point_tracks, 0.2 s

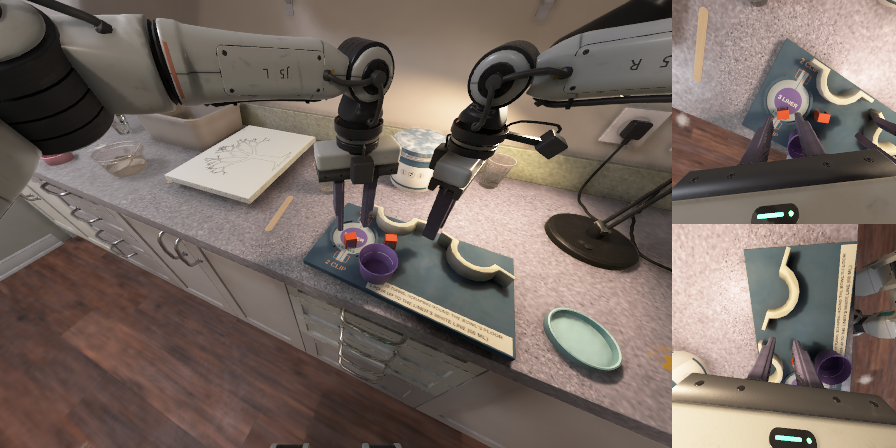R 197 6 449, 0 70 71, -65 54 -54, 32. L 33 -6 458, 1 70 71, 98 -13 13, 40. Base. Head 0 45. Camera 413, 0 -71 -71
0: (456.6, 174.5, 0.364)
1: (438.5, 219.0, 0.463)
2: (428.0, 233.1, 0.435)
10: (354.5, 169.0, 0.373)
11: (365.4, 218.4, 0.462)
12: (336.8, 222.3, 0.455)
base: (0.000, 0.000, 0.000)
head: (-0.002, 0.785)

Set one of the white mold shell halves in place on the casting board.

0: (486.3, 184.9, 0.343)
1: (462.2, 230.1, 0.441)
2: (449.8, 244.0, 0.415)
10: (354.5, 168.6, 0.373)
11: (365.1, 218.2, 0.462)
12: (336.5, 222.0, 0.454)
